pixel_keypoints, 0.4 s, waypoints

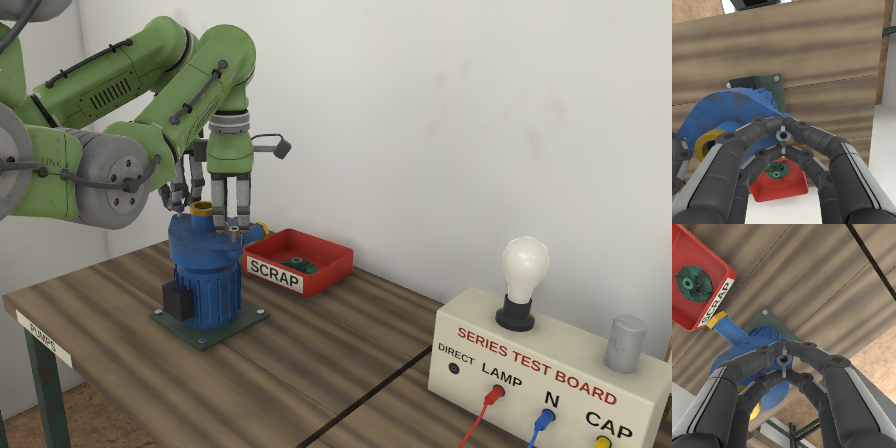R -162 0 942, -3 92 39, 10 39 -91, 0, tips 18 -6 145, 18 7 146, -18 6 146, -18 -7 145. L -269 -42 1029, -4 92 39, -63 -33 71, 0, tips 18 5 145, 18 -8 146, -18 -6 146, -18 7 145. Base. Camera 576, 4 -92 -39

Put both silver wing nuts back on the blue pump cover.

R394394502397501502396508502t500533475i500453457m501454459r501545461 L339366502341465502346470502t500467475i500547458m500546458r500454460 B500500500
